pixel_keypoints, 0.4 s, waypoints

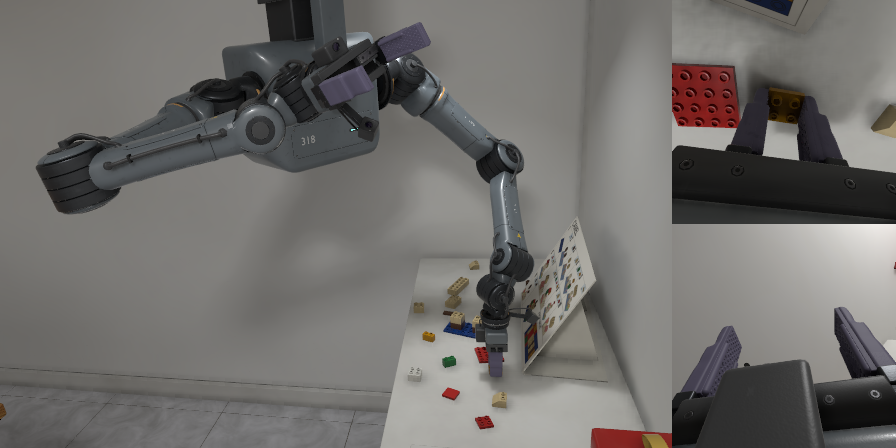R 61 -190 629, 53 1 -85, -67 61 -42, 94. L 395 354 1361, 10 94 33, -17 35 -92, 31. Base. Camera 848, -10 -94 -34

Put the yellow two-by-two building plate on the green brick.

R497285500 L658609527658675536658668516 B500500500
